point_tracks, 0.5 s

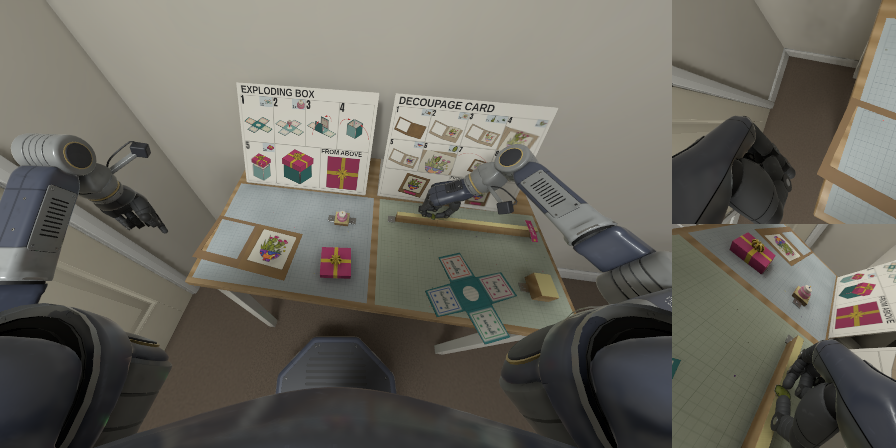R 292 -21 676, 0 56 83, -99 -11 7, 1, tips 17 36 106, 18 60 108, 6 44 74, -10 40 66, -22 39 59. L -440 15 568, 38 78 50, 60 21 -78, 0, tips 21 -44 80, 17 -47 124, 6 -44 74, -10 -40 66, -22 -38 60. Base. Head 0 56. Camera 581, 0 -56 -83
0: (448.3, 189.1, 0.577)
1: (435.2, 216.5, 0.676)
2: (428.2, 215.8, 0.677)
3: (0.017, 0.036, 0.106)
4: (0.018, 0.060, 0.108)
5: (0.006, 0.044, 0.074)
6: (-0.010, 0.040, 0.066)
7: (-0.022, 0.039, 0.059)
10: (120.8, 188.3, 0.508)
11: (161.3, 229.8, 0.560)
12: (161.3, 228.0, 0.575)
13: (0.021, -0.044, 0.080)
14: (0.017, -0.047, 0.124)
15: (0.006, -0.044, 0.074)
16: (-0.010, -0.040, 0.066)
17: (-0.022, -0.038, 0.060)
base: (0.000, 0.000, 0.000)
head: (0.000, 0.977)

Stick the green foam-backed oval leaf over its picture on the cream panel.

0: (448.3, 189.2, 0.577)
1: (435.1, 216.6, 0.676)
2: (428.4, 215.9, 0.678)
3: (0.018, 0.039, 0.105)
4: (0.019, 0.057, 0.106)
5: (0.006, 0.044, 0.068)
6: (-0.010, 0.040, 0.061)
7: (-0.020, 0.039, 0.054)
10: (120.9, 188.2, 0.508)
11: (161.3, 229.8, 0.560)
12: (161.3, 228.0, 0.575)
13: (0.021, -0.044, 0.081)
14: (0.017, -0.049, 0.125)
